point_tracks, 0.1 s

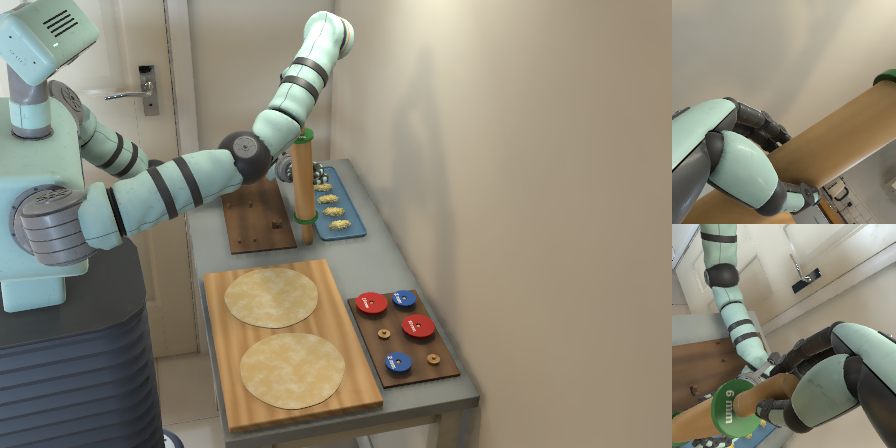R -79 -234 1469, 4 80 60, -66 -43 62, 20, tips 13 23 104, 18 55 105, 3 55 105. L -70 -102 1578, -11 32 -94, -99 -2 10, 39, tips 15 -13 105, 18 -64 105, 3 -64 106. Base. Camera 979, 3 -83 -56
0: (291.3, 51.1, 1.396)
1: (302.1, 110.2, 1.456)
2: (289.9, 103.6, 1.481)
3: (0.013, 0.023, 0.104)
4: (0.018, 0.055, 0.105)
5: (0.003, 0.055, 0.105)
10: (310.5, 162.9, 1.691)
11: (289.6, 175.9, 1.581)
12: (316.4, 176.4, 1.575)
13: (0.015, -0.013, 0.105)
14: (0.018, -0.064, 0.105)
15: (0.003, -0.064, 0.106)
base: (0.000, 0.000, 0.000)

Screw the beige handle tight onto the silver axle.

0: (291.9, 51.3, 1.395)
1: (298.2, 109.8, 1.459)
2: (294.3, 104.4, 1.477)
3: (0.014, 0.041, 0.099)
4: (0.017, 0.044, 0.102)
5: (0.004, 0.049, 0.103)
10: (310.7, 163.6, 1.692)
11: (293.2, 176.9, 1.581)
12: (313.2, 177.4, 1.577)
13: (0.015, -0.038, 0.098)
14: (0.017, -0.050, 0.102)
15: (0.003, -0.055, 0.103)
